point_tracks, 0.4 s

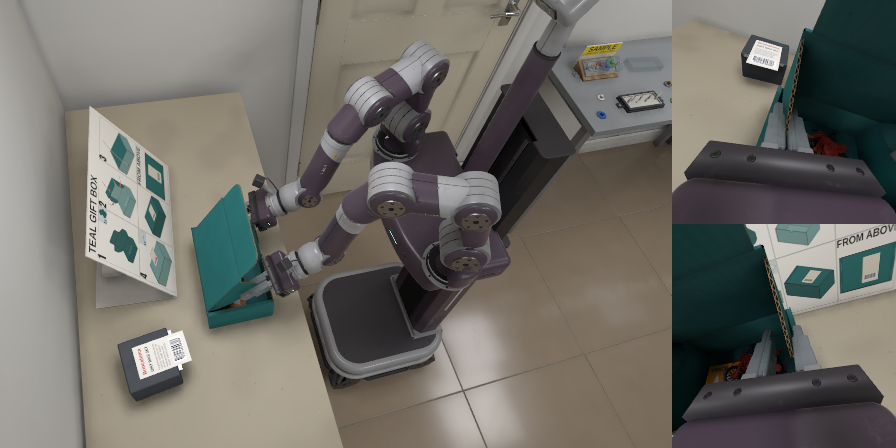R -274 -5 1326, -92 33 18, -19 -81 55, 26. L -214 161 1227, -88 46 8, -40 -84 37, 6. Base. Camera 1270, 14 -52 -84
0: (269.8, 205.1, 1.305)
1: (227.9, 228.6, 1.314)
2: (226.6, 213.8, 1.339)
10: (288.8, 268.4, 1.217)
11: (242.2, 286.7, 1.231)
12: (246.0, 296.6, 1.222)
base: (0.000, 0.000, 0.000)

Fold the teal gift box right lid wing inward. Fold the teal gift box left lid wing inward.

0: (278.4, 200.5, 1.294)
1: (237.6, 225.4, 1.310)
2: (235.6, 210.0, 1.333)
10: (288.6, 268.3, 1.217)
11: (242.5, 287.7, 1.230)
12: (245.3, 295.2, 1.223)
